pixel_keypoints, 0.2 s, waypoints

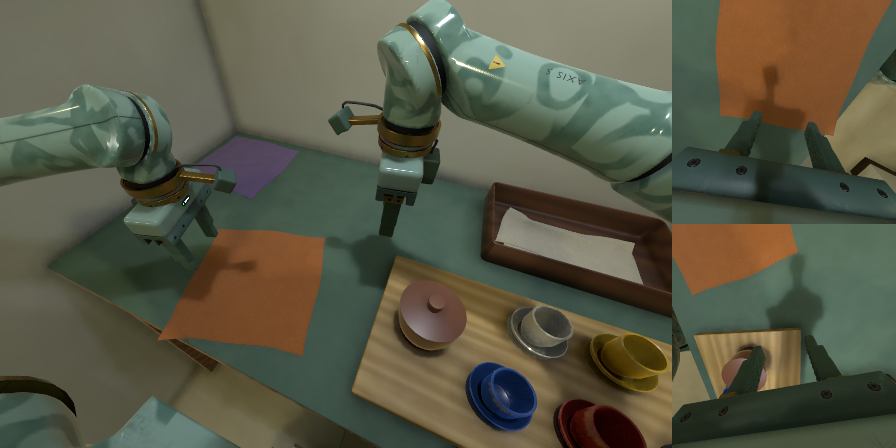R 82 -16 403, 0 67 75, 22 -73 65, 54. L -227 37 434, 1 67 74, -13 74 -66, 57. Base. Head 22 47. Camera 448, 0 -68 -73

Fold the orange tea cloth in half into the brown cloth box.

R478430512477552501485498506 L310443495339553500360502493 B500500500
